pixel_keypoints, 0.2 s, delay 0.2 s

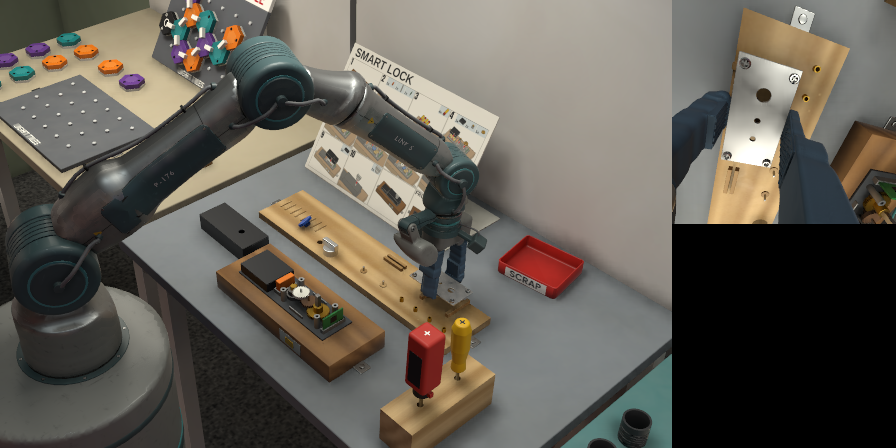R 172 117 1651, -7 83 56, -74 33 -58, 53. Camera 1158, -1 -80 -61

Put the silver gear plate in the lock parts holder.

R604534513608604511585624515
